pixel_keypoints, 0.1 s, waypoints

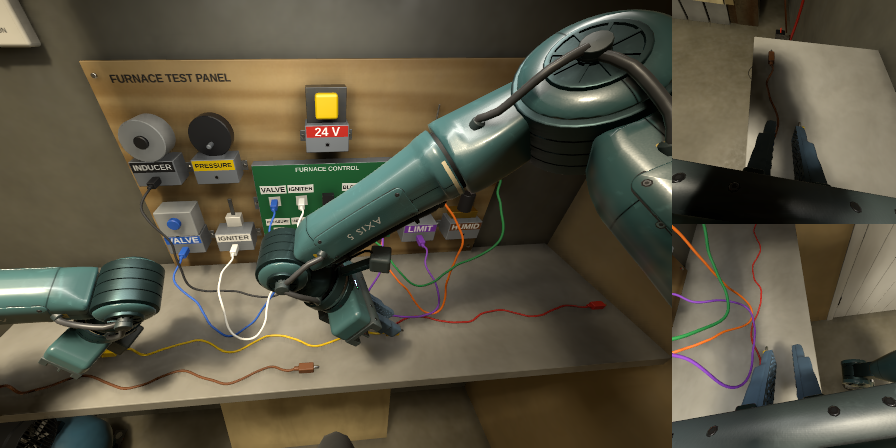R 82 152 427, 68 52 51, 18 56 -81, 20. L -381 186 407, -71 53 47, 12 -57 81, 20. Base. Head 0 35. Camera 478, 0 -81 -58

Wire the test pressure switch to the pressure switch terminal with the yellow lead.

R501622584548652554553684557 L285652561264682536245719538 B499500500 E499500
